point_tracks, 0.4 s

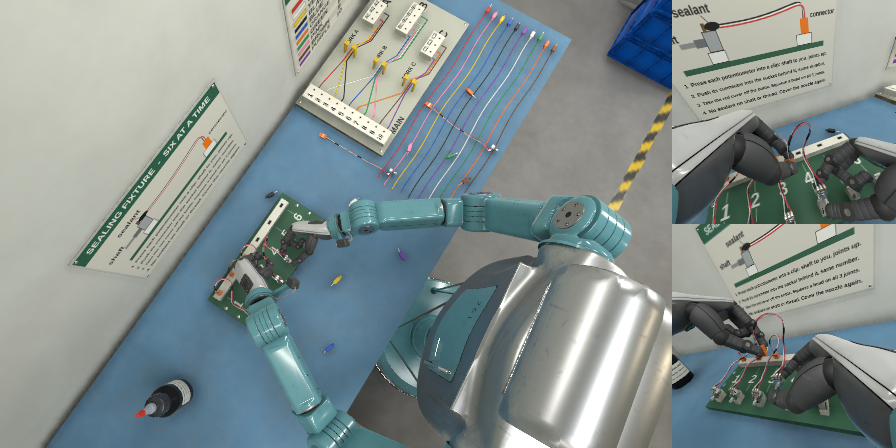R -117 87 1075, -48 81 34, -81 -56 16, 8, tips 15 31 124, 15 63 125, 7 45 63. L -174 87 1029, 24 -26 93, 86 49 -8, 0, tips 15 -37 124, 18 -54 125, 7 -45 63. Base. Camera 1139, 0 -20 -98
0: (310.9, 218.9, 1.035)
1: (293.3, 260.0, 1.073)
2: (284.7, 253.9, 1.078)
3: (0.015, 0.031, 0.124)
4: (0.015, 0.063, 0.125)
5: (0.007, 0.045, 0.063)
10: (241.8, 277.7, 0.917)
11: (267.4, 260.8, 1.028)
12: (260.4, 256.7, 1.030)
13: (0.015, -0.037, 0.124)
14: (0.018, -0.054, 0.125)
15: (0.007, -0.045, 0.063)
base: (0.000, 0.000, 0.000)

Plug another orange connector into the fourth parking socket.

0: (311.5, 220.6, 1.057)
1: (292.9, 259.9, 1.097)
2: (286.8, 255.4, 1.100)
3: (0.016, 0.041, 0.121)
4: (0.017, 0.054, 0.122)
5: (0.007, 0.044, 0.064)
10: (254.0, 282.0, 0.929)
11: (278.0, 265.0, 1.041)
12: (271.1, 260.9, 1.042)
13: (0.017, -0.052, 0.119)
14: (0.019, -0.040, 0.119)
